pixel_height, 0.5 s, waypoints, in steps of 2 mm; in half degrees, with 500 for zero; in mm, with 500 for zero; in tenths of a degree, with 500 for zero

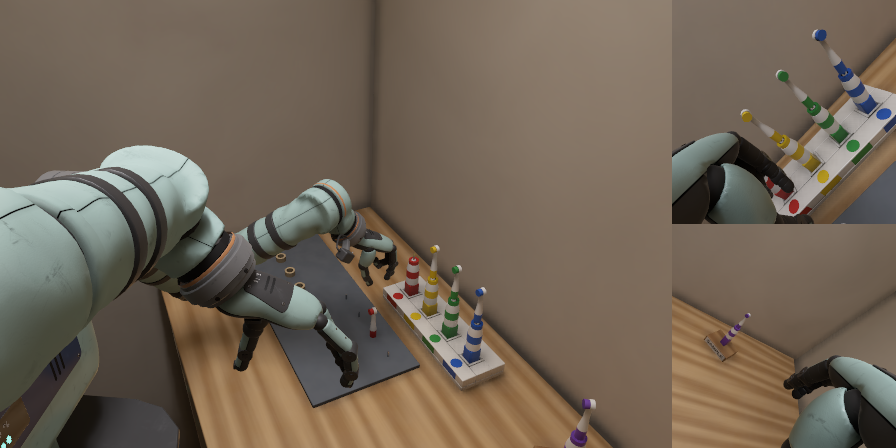R -46 381 350, 0 100 0, 99 0 -10, 81, tips 13 -10 103, 18 89 104, 3 90 105. L 69 631 792, 2 100 0, -91 2 -42, 14, tips 13 -21 104, 13 -57 105, 6 -37 62. Base. Camera 1586, -1 54 84, 100 2 0

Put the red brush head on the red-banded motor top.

R293364602500500500500 L372303446500500503499t500500501i499502500m500500500 B500500500
